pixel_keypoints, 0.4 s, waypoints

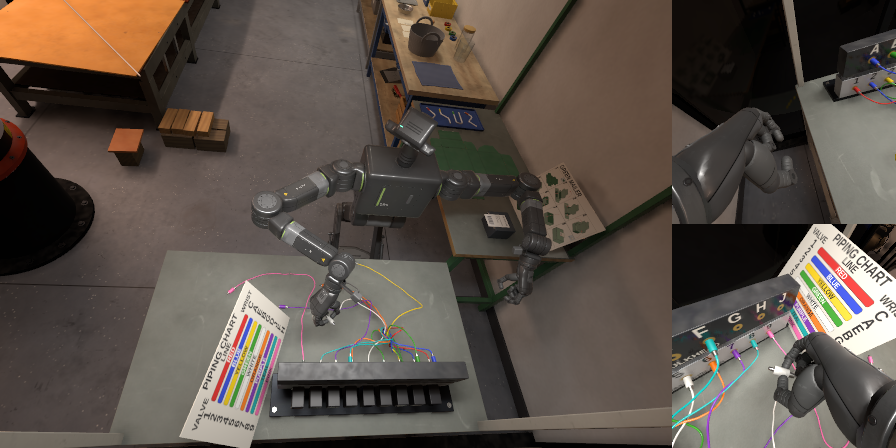R -23 322 1030, 20 70 69, -84 48 -25, 2, tips 17 34 106, 19 57 109, 7 45 62, -10 43 56, -22 42 51. L 627 264 1165, -49 55 68, -20 -83 53, 15, tips 17 -26 106, 17 -67 108, 7 -44 74, -10 -41 66, -22 -40 59. Base. Camera 2057, 15 -56 -81

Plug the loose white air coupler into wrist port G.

R489613503496645494492646498t501508496i501490495m500499501r500499500l500500500 L692582500660594502666611497t500500500i500500500m500500499r500500500l500500500 B499500500
